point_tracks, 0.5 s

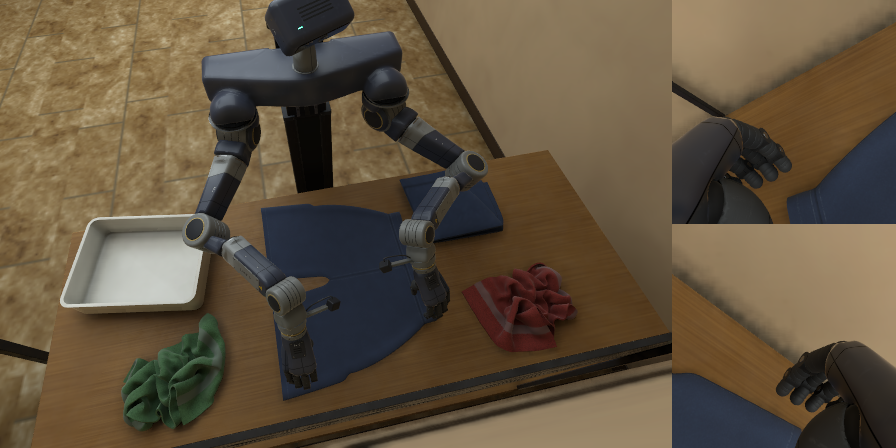R -70 355 912, 1 50 87, 20 85 -49, 54, tips 15 12 124, 21 81 126, 4 82 125, -12 82 122, -27 83 109. L 238 219 995, 1 50 87, -45 -77 45, 54, tips 15 -13 124, 21 -81 125, 4 -81 125, -12 -82 122, -27 -84 109. Base. Camera 1079, -1 -50 -86
0: (303.4, 353.3, 0.808)
1: (305.3, 347.2, 0.930)
2: (310.1, 377.3, 0.894)
3: (0.015, 0.012, 0.124)
4: (0.021, 0.081, 0.126)
5: (0.004, 0.082, 0.125)
6: (-0.012, 0.082, 0.122)
7: (-0.027, 0.083, 0.109)
10: (429.6, 286.9, 0.891)
11: (413.0, 290.3, 1.011)
12: (427.7, 313.3, 0.978)
13: (0.015, -0.013, 0.124)
14: (0.021, -0.081, 0.125)
15: (0.004, -0.081, 0.125)
16: (-0.012, -0.082, 0.122)
17: (-0.027, -0.084, 0.109)
base: (0.000, 0.000, 0.000)

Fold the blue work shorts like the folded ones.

0: (289.7, 374.8, 0.841)
1: (293.3, 366.3, 0.963)
2: (297.4, 396.2, 0.926)
6: (-0.012, 0.083, 0.122)
7: (-0.027, 0.084, 0.109)
10: (416.8, 316.7, 0.906)
11: (401.1, 317.2, 1.026)
12: (417.1, 339.8, 0.994)
13: (0.015, -0.012, 0.124)
14: (0.021, -0.082, 0.125)
